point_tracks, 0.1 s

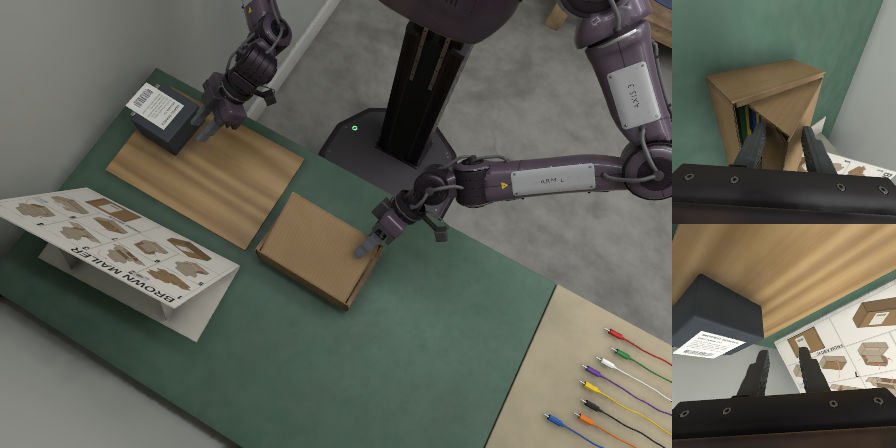R -297 -209 1130, -67 51 54, 38 86 -33, 34. L 60 49 1095, -61 60 52, -35 38 -85, 41. Base. Camera 1974, 3 -30 -95
0: (230.2, 92.5, 1.066)
1: (195.8, 118.0, 1.139)
2: (203.1, 137.7, 1.121)
10: (401.6, 211.5, 1.033)
11: (358.8, 252.0, 1.069)
12: (367.5, 240.0, 1.121)
base: (0.000, 0.000, 0.000)

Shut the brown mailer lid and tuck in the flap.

0: (210.4, 79.5, 1.056)
1: (178.4, 105.2, 1.133)
2: (180.7, 124.0, 1.108)
10: (402.1, 211.3, 1.037)
11: (359.7, 251.3, 1.076)
12: (368.4, 239.2, 1.127)
